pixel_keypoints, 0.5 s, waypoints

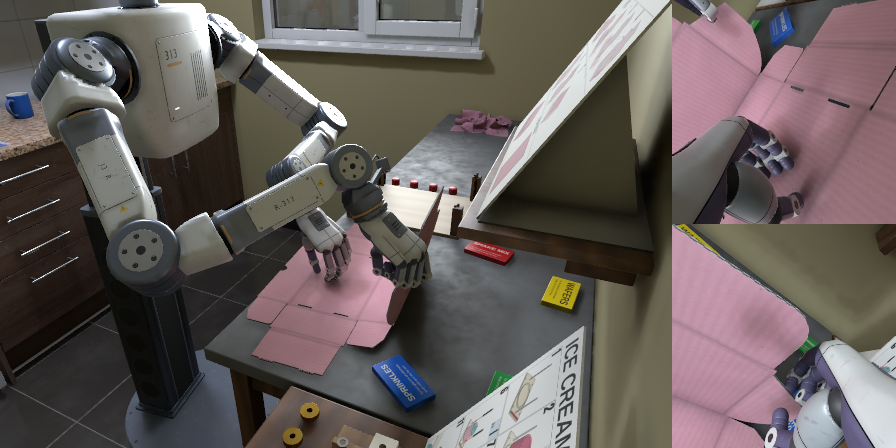R 107 104 821, -3 86 50, 86 28 -43, 7, tips 18 29 106, 19 59 105, 6 43 74, -10 40 66, -21 39 60. L -26 105 1047, 8 84 54, -68 -35 64, 26, tips 15 -25 125, 21 -64 124, 4 -67 125, -12 -68 122, -27 -70 110. Base. Camera 602, -2 -88 -47

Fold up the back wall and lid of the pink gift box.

R549513520539601512557604516t500498500i498507503m500500500r499500500l500499500 L483514507478571514497590506t500500499i503478501m500500501l500500500 B500500500
